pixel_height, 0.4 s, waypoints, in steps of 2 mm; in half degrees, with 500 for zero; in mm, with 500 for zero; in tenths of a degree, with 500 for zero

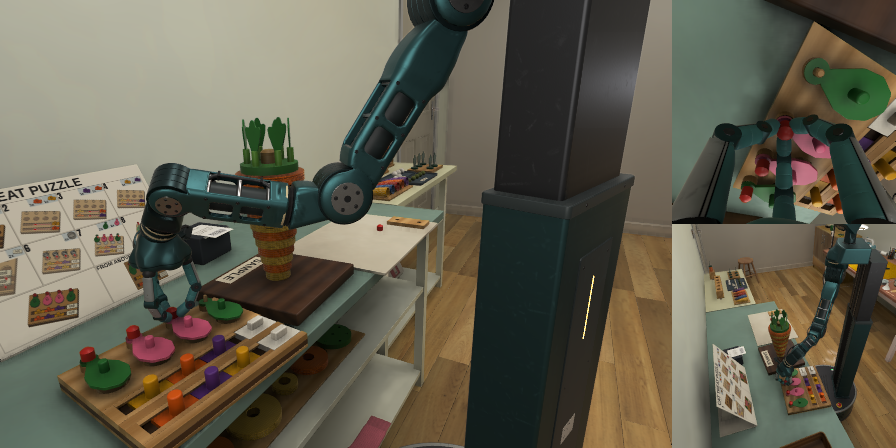R -310 366 664, -1 100 0, 78 0 -63, 12, tips 0 -14 150, 14 8 151, -10 6 151. Base. Camera 1185, -1 30 95, 100 3 0

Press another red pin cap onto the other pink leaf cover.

R170310409500500500499t500518490i474485483m525485482 B500500500
